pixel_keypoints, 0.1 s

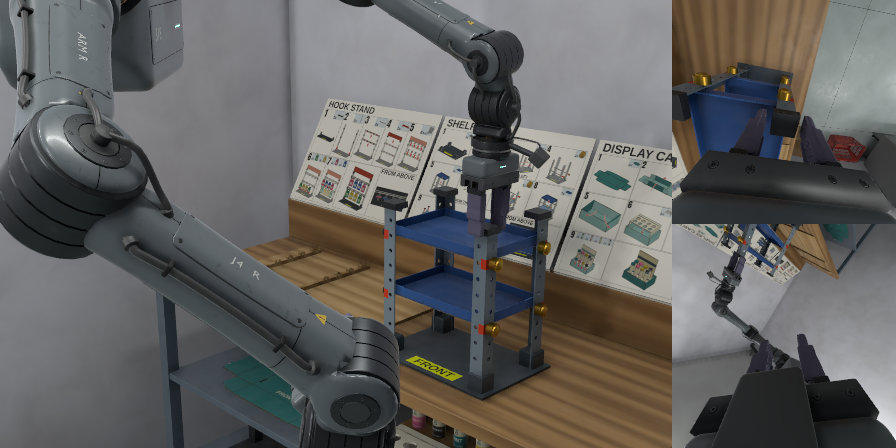R 2 132 1011, -2 -28 96, -73 66 18, 38. L 258 2 1531, -1 95 30, -76 19 -63, 48. Base. Camera 754, -1 -96 -28

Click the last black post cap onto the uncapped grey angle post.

R503746500 L653398499636506500662495500 B500500500
